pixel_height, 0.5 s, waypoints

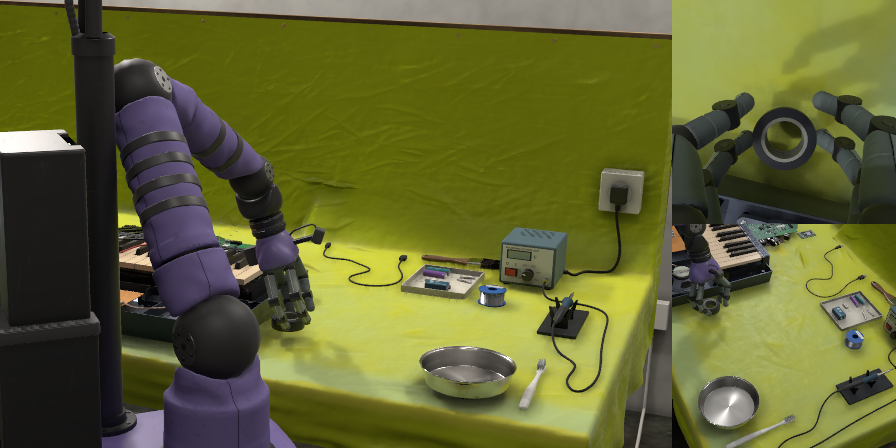R -52 624 1792, 32 95 -3, -9 0 -100, 46, tips 19 -31 146, 18 31 147, -18 34 147, -18 -34 147. Camera 672, 1 25 97, 100 -2 0

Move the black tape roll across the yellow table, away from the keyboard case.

R303312052500495500501t500500500i500500500m500489498r500511498
